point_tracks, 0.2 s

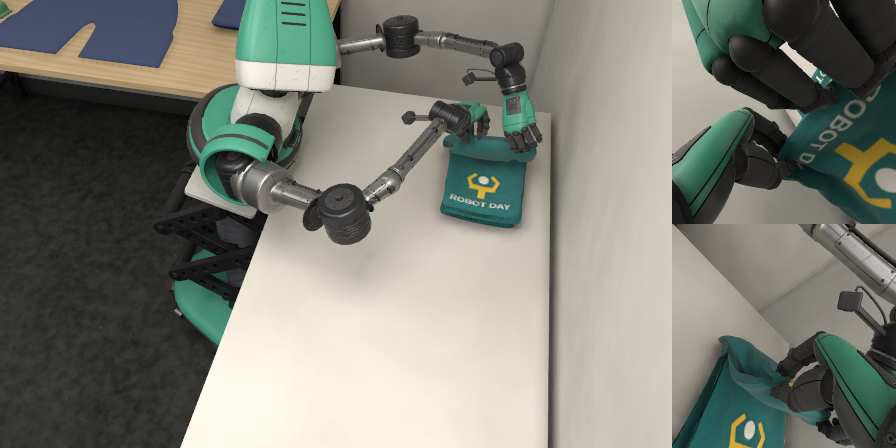R 325 -217 1651, 34 53 77, 30 -84 45, 2, tips 16 37 125, 22 55 125, 9 52 128, -13 47 122, -28 49 109. L 455 -193 1632, 49 57 66, 22 -81 54, 1, tips 16 -39 124, 21 -59 124, 5 -52 128, -13 -49 121, -27 -51 109. Base. Camera 1268, 0 -66 -75
0: (457.0, 102.2, 1.558)
1: (466.1, 138.4, 1.646)
2: (467.9, 131.5, 1.656)
3: (0.016, 0.037, 0.125)
4: (0.022, 0.055, 0.125)
5: (0.009, 0.052, 0.128)
6: (-0.013, 0.047, 0.122)
7: (-0.028, 0.049, 0.109)
10: (506.0, 110.2, 1.553)
11: (522.3, 140.6, 1.638)
12: (521.7, 147.0, 1.626)
13: (0.016, -0.039, 0.124)
14: (0.021, -0.059, 0.124)
15: (0.005, -0.052, 0.128)
16: (-0.013, -0.049, 0.121)
17: (-0.027, -0.051, 0.109)
base: (0.000, 0.000, 0.000)

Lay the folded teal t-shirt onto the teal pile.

0: (456.4, 105.2, 1.558)
1: (465.4, 140.6, 1.647)
2: (467.1, 134.2, 1.656)
3: (0.019, 0.071, 0.108)
4: (0.020, 0.041, 0.119)
5: (0.005, 0.038, 0.121)
10: (505.5, 112.9, 1.553)
11: (522.1, 142.9, 1.637)
12: (521.5, 149.1, 1.627)
13: (0.019, -0.068, 0.109)
14: (0.020, -0.047, 0.120)
15: (0.005, -0.038, 0.121)
